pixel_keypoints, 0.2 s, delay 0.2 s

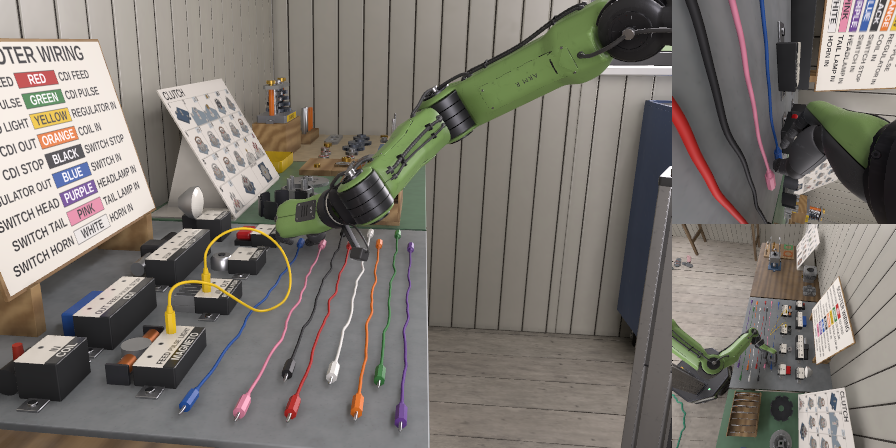R -66 30 1129, -3 33 94, -100 -7 -1, 10, tips 14 29 124, 15 64 125, 7 44 68, -10 41 63. Base. Camera 358, 0 -96 -28

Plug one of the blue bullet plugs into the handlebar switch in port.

R461484496469517497455516497t500500500i500500500m499501506r500499503 B500500500
